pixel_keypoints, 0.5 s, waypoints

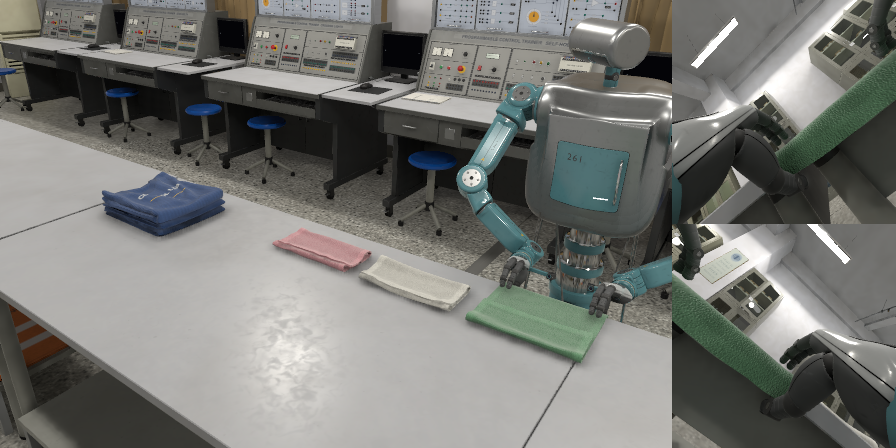R 459 179 1520, -48 76 -44, -28 -61 -74, 62, tips 15 8 124, 21 85 126, 4 85 125. L 634 233 1397, -56 73 -38, 34 62 71, 62, tips 15 -9 124, 21 -85 125, 4 -85 125. Base. Camera 1598, 0 -91 -42

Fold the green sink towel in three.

R687539501t500500500i500500500m500500500 L777576502758645503758617500t500500500i500500500m500499500 B500500500
